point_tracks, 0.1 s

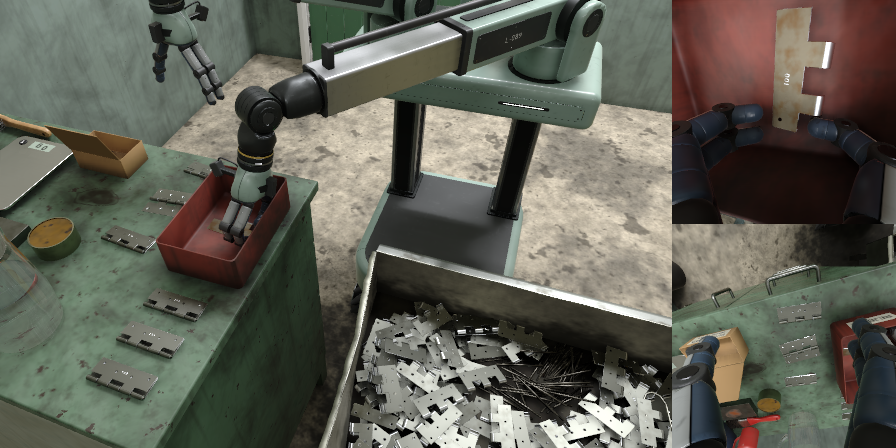R -291 -271 986, 1 72 69, 84 36 -40, 126, tips 0 -75 146, 12 74 147, -12 74 147. L -160 20 935, -16 82 55, 41 -45 79, 39, tips 0 30 129, 12 -26 131, -12 -26 131. Camera 1054, -4 -71 -71
0: (170.9, 22.4, 0.903)
1: (159.1, 74.5, 1.015)
2: (213.6, 93.7, 0.957)
3: (0.000, -0.075, 0.146)
4: (0.012, 0.074, 0.147)
5: (-0.012, 0.074, 0.147)
10: (252.6, 177.4, 0.869)
11: (256.7, 226.5, 0.958)
12: (239.2, 241.6, 0.912)
13: (0.000, 0.030, 0.129)
14: (0.012, -0.026, 0.131)
15: (-0.012, -0.026, 0.131)

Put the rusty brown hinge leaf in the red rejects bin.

0: (170.8, 22.5, 0.903)
1: (159.0, 74.5, 1.015)
2: (213.6, 93.7, 0.957)
10: (252.4, 171.2, 0.862)
11: (256.6, 221.3, 0.952)
12: (238.2, 236.7, 0.903)
13: (0.000, 0.032, 0.131)
14: (0.012, -0.027, 0.131)
15: (-0.012, -0.027, 0.131)
